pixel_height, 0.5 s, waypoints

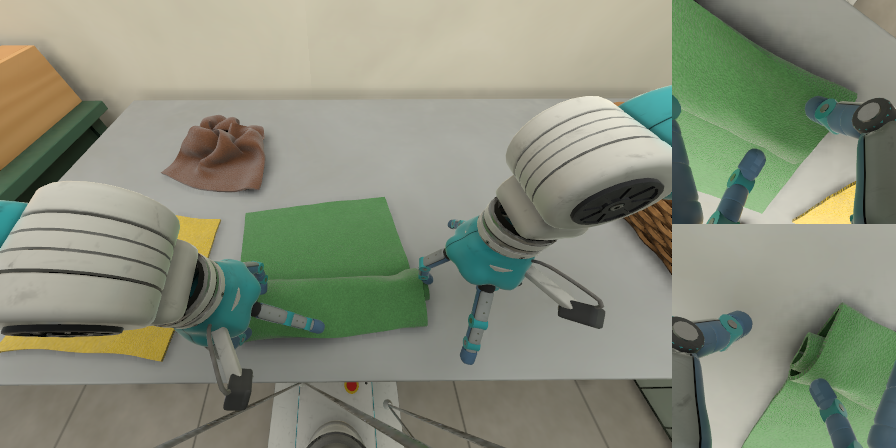R 171 326 131, 1 100 0, -98 1 19, 59, tips 0 -36 123, 96 0 109, 0 36 123, -95 0 109. L -113 331 94, 10 98 16, -23 17 -96, 43, tips 0 28 123, 94 0 110, 0 -28 123, -92 0 112. Base. Head 0 54. Camera 394, 0 81 58, 100 0 0

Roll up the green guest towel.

R435279069500537501501t500499500i500500500m500501500r500500500 L252307063498502501506t500504500i502500498m500497500r496500496 B500500500
